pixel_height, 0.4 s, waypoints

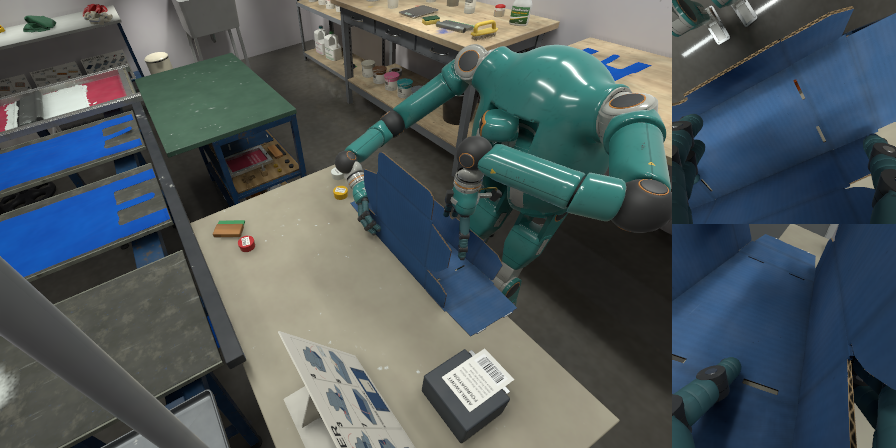R 73 785 797, 44 48 -76, -70 -35 -62, 69, tips 0 -44 146, 12 41 147, -12 43 147. L 244 696 665, -3 100 -1, -4 -1 -100, 126, tips 0 75 145, 12 -74 147, -12 -75 147. Base. Camera 817, -6 69 72, 100 9 0

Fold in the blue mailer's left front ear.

R383228015501501503504t500492500i500494499m500500500 L482232128506555494500i500500500m500501500 B500500500
